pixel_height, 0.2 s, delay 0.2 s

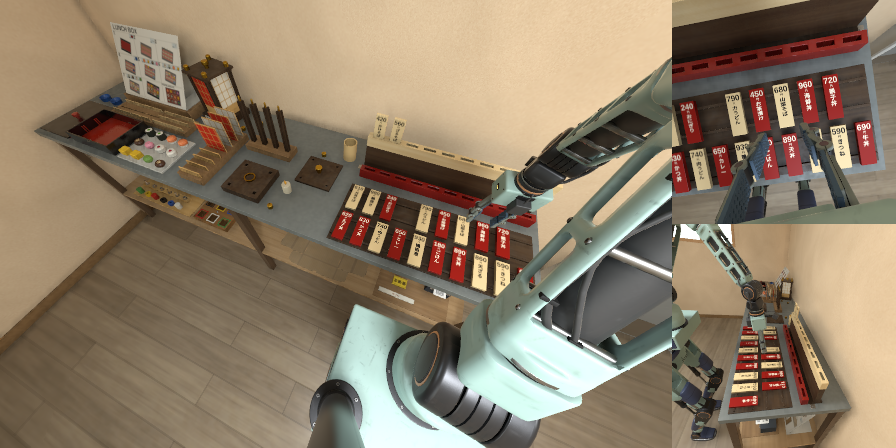R 432 548 360, 5 99 15, 96 0 -29, 55. Base. Camera 718, 0 85 53, 100 0 0

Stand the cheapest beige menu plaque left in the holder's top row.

R505245134477507508500 B500500500
